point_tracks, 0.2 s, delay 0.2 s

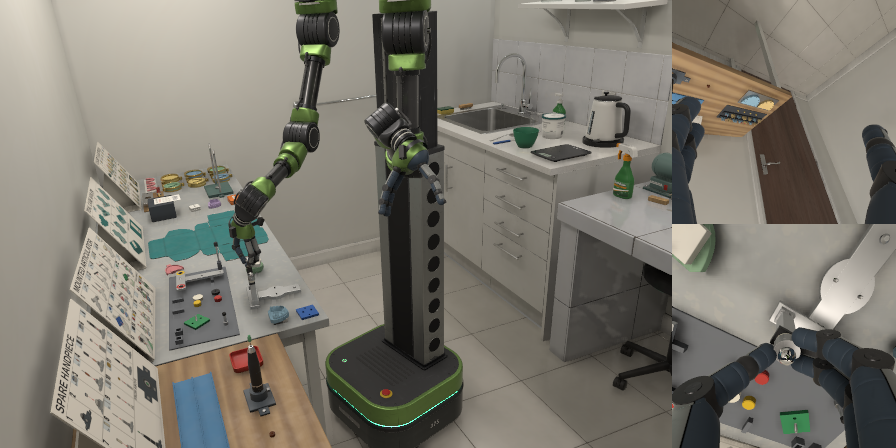R -287 119 1762, 8 91 40, 76 21 -61, 11, tips 0 -15 144, 12 15 146, -12 12 146. L 175 -46 1261, 0 97 -24, 80 -15 -59, 126, tips 0 75 145, 12 -74 147, -12 -74 147. Base. Camera 1705, -8 -91 -40
0: (240.8, 226.1, 1.713)
1: (243.0, 258.8, 1.771)
2: (249.4, 261.1, 1.752)
3: (0.000, -0.015, 0.144)
4: (0.012, 0.015, 0.146)
5: (-0.012, 0.012, 0.146)
10: (409.1, 154.4, 1.290)
11: (439.5, 197.8, 1.218)
12: (383.9, 208.3, 1.304)
13: (0.000, 0.075, 0.145)
14: (0.012, -0.074, 0.147)
15: (-0.012, -0.074, 0.147)
base: (0.000, 0.000, 0.000)

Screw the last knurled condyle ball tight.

0: (240.4, 227.0, 1.714)
1: (244.3, 260.0, 1.768)
2: (247.8, 261.7, 1.755)
3: (0.000, 0.002, 0.137)
4: (0.012, -0.001, 0.140)
5: (-0.012, -0.002, 0.140)
10: (409.1, 154.3, 1.290)
11: (439.5, 197.6, 1.218)
12: (383.9, 208.2, 1.304)
